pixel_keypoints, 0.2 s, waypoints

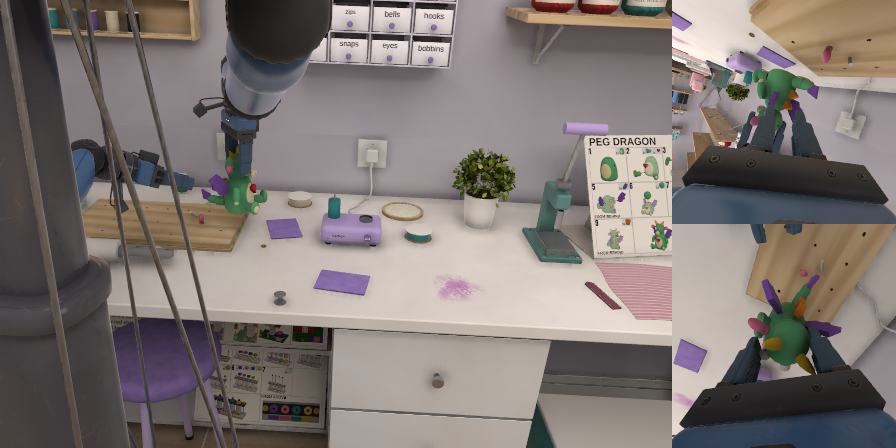R -233 -144 1344, -7 90 42, -53 -39 75, 66. L -349 -98 1304, 76 18 62, -58 -24 78, 26. Base. Camera 626, 4 -91 -42

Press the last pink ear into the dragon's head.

R405334500411411514399404486 L302412507347437506354441506 B500500500
